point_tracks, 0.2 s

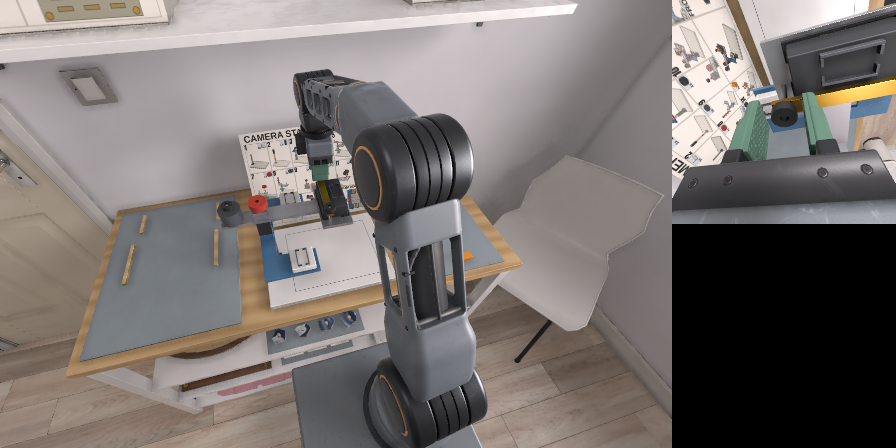R -41 -132 689, -1 65 76, 18 75 -64, 36. Base. Head -15 50. Camera 737, 0 -64 -77
0: (315.6, 122.9, 0.598)
1: (316.3, 161.3, 0.707)
2: (319.5, 175.9, 0.671)
base: (0.000, 0.000, 0.000)
head: (-0.261, 0.872)

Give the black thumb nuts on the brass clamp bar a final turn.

0: (315.5, 121.6, 0.596)
1: (316.2, 160.3, 0.705)
2: (319.5, 174.9, 0.669)
head: (-0.260, 0.872)
